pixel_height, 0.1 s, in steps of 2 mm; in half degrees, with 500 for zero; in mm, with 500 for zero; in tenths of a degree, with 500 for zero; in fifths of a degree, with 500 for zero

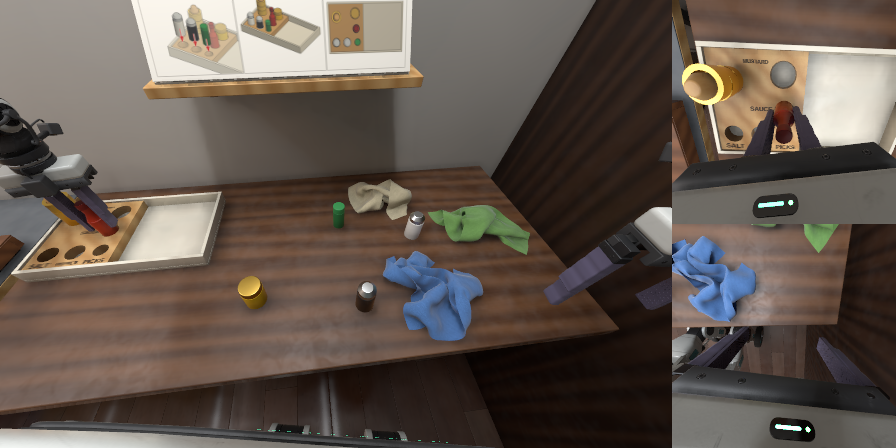R 401 346 159, 1 100 0, 100 -1 -5, 128. L -567 438 389, 0 100 0, 96 0 30, 34. Base. Head 3 49. Camera 1304, 0 75 66, 100 0 0

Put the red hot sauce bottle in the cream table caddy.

R602296479 L101223431500500500486 B500500500 E500499
